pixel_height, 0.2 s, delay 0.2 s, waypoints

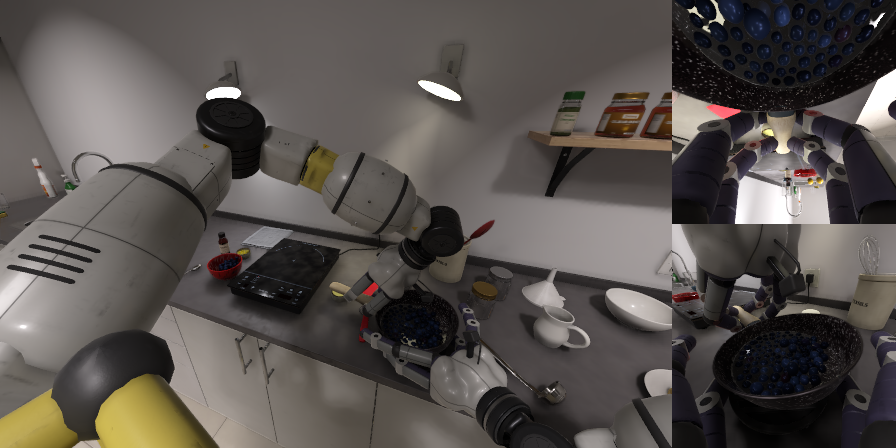R 216 541 487, -29 22 93, 96 0 30, 202, tips 29 -149 217, 29 148 218, -29 82 243, -29 -88 242. L 77 527 587, -45 84 31, -58 0 -82, 17, tips 29 21 232, 29 -22 232, -29 -22 233, -29 18 233. Camera 602, 0 43 90, 100 0 0

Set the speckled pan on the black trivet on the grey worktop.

R414330048498501499500t500500500m500493501r500512501 L361297075500501498485t500477490i501540479m501537483r501463480
